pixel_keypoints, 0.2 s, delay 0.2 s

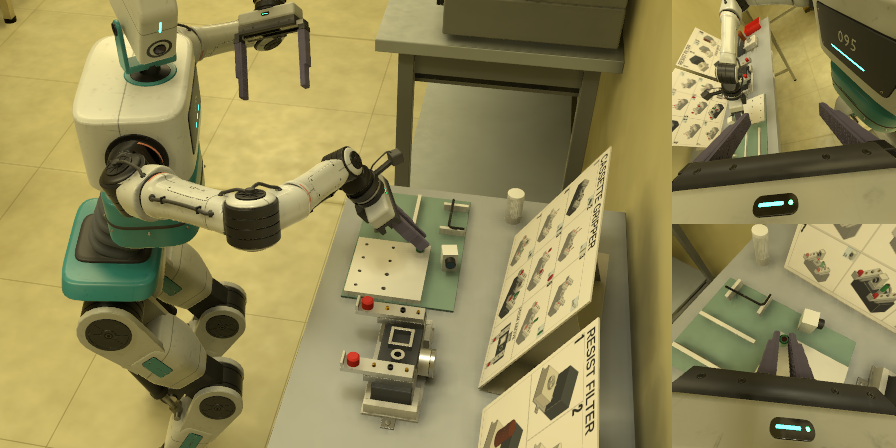R 168 31 1846, 61 53 58, 16 64 -75, 16. L -127 -279 1878, 6 98 -18, -92 12 37, 128. Base. Camera 1269, -2 -76 -65

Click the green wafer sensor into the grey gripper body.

R547456481581502477583513484 L435213500
